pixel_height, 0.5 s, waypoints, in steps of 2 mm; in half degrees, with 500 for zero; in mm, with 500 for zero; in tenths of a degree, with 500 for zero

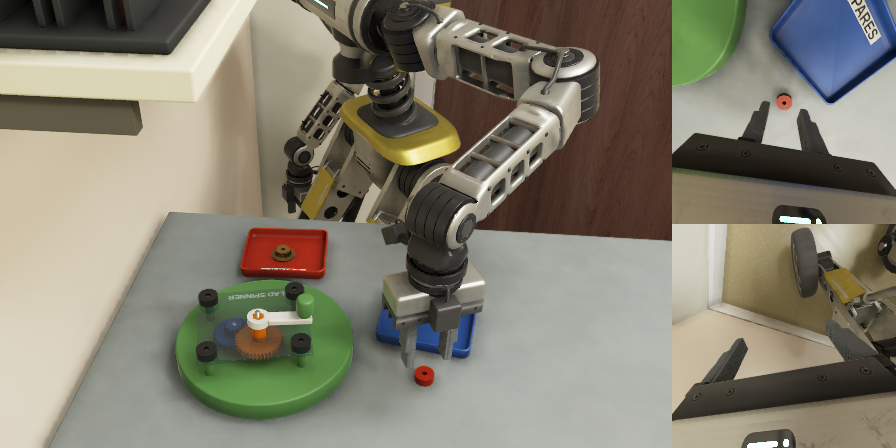R -88 1073 1535, 0 100 0, 45 0 -89, 110. L 117 642 629, 0 100 0, 96 0 29, 40. Base. Camera 1532, 0 58 82, 100 0 0

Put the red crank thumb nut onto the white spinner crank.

L423370427499500500500
